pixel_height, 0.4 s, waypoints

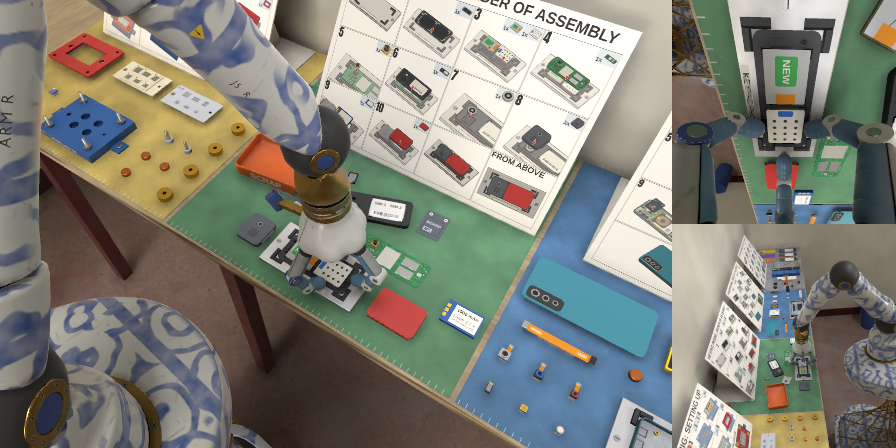R -2 634 372, 10 99 -6, 89 -6 45, 44, tips 0 -31 133, 27 17 133, -23 14 131. Base. Camera 647, -1 81 59, 100 1 0

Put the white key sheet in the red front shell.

R340275013500500500507t500500500i507504504m499500500 B500500500
